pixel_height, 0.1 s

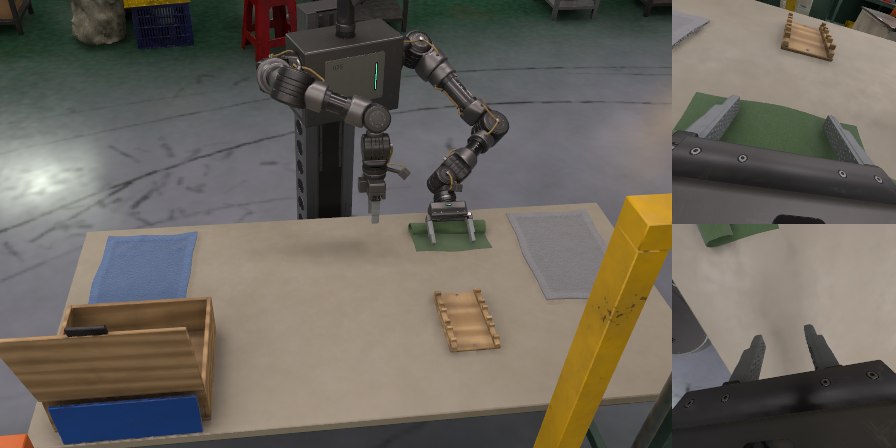R 124 1142 1458, 2 98 -17, 11 -17 -98, 51. L 367 1241 1464, 9 38 -92, -100 0 -10, 109. Base. Camera 1259, 1 63 78, 100 -1 0

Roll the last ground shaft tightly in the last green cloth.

R372213117 L452237024498499500500 B500500500
